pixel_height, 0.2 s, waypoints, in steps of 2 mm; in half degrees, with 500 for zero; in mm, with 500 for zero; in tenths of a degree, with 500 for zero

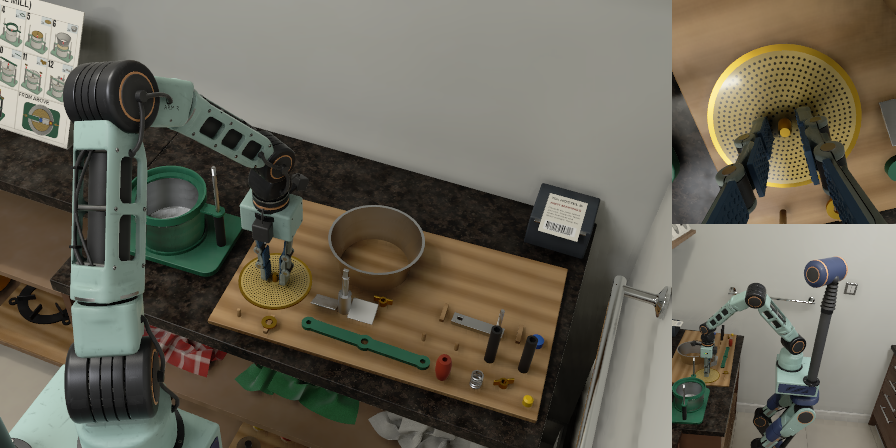R -87 1157 1025, 1 100 0, 94 -1 -34, 25. Base. Camera 2013, 2 71 71, 100 -2 0

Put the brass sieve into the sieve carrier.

R274270428500500500475 B500500500
